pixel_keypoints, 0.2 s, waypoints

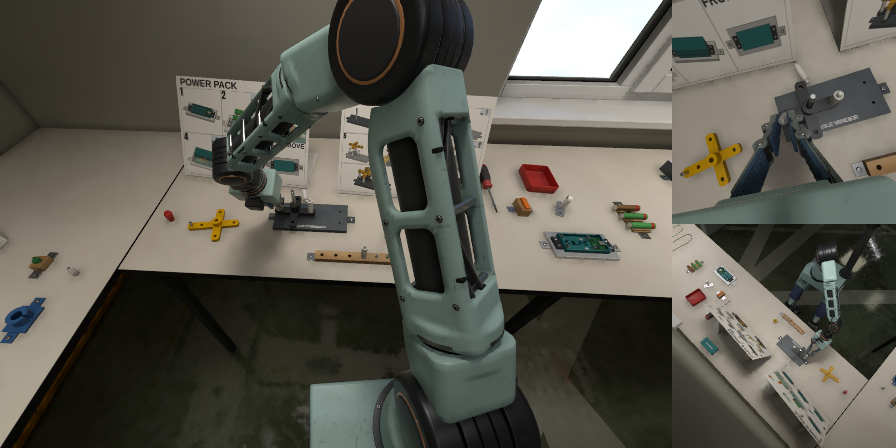R -165 -56 771, 5 18 98, 99 8 -7, 14. Base. Camera 1428, 0 -65 -76

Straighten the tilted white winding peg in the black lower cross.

R425448500433467500444468500 B500500500
